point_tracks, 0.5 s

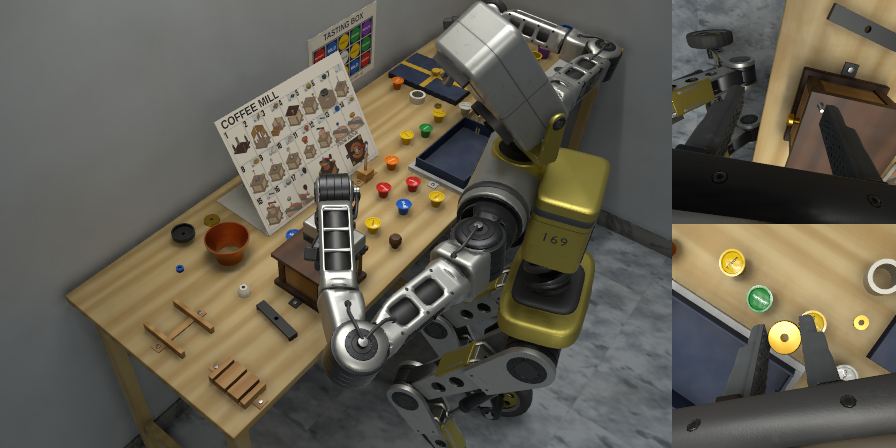R 304 -396 1806, -45 66 60, -8 -70 71, 26. L -3 93 1273, 0 71 70, -77 -44 45, 63. Base. Camera 1140, 0 -71 -70
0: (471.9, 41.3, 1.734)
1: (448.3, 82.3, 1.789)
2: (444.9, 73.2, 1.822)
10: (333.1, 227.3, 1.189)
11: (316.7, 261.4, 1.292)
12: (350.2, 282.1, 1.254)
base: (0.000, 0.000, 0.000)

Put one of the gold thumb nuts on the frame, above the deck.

0: (440.7, 40.3, 1.696)
1: (426.4, 86.2, 1.738)
2: (420.4, 83.2, 1.748)
10: (333.1, 227.4, 1.189)
11: (316.6, 261.4, 1.292)
12: (350.2, 282.1, 1.254)
